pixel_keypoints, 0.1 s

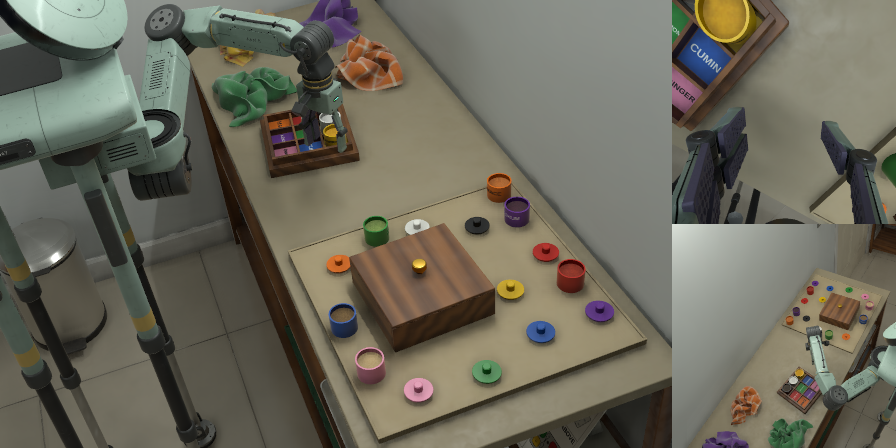R -21 -186 1994, 11 74 66, 81 31 -49, 68. Base. Camera 1290, -12 -75 -65

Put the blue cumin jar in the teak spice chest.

R484327478475388479508404478 B500500500
